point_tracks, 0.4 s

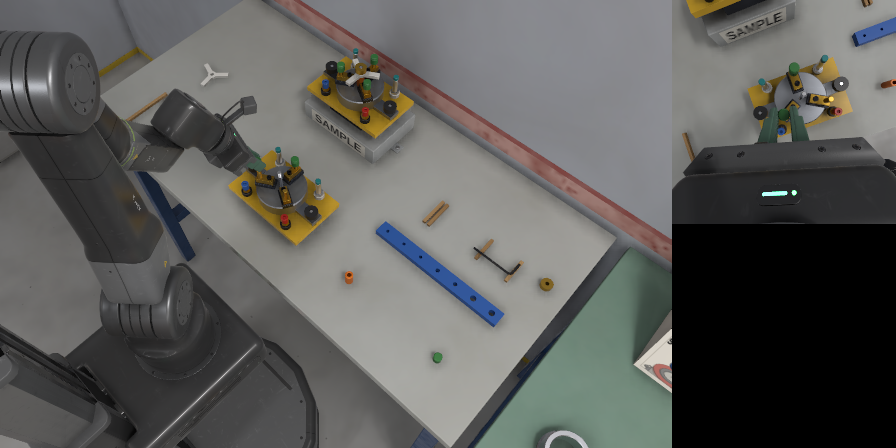R -161 -126 1127, 41 22 88, 52 74 -43, 16. Base. Camera 1068, -1 -49 -87
0: (219.3, 138.8, 1.021)
1: (250.8, 154.0, 1.134)
2: (259.0, 166.3, 1.119)
base: (0.000, 0.000, 0.000)

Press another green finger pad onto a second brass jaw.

0: (221.7, 147.1, 1.036)
1: (254.2, 163.5, 1.146)
2: (258.7, 170.4, 1.138)
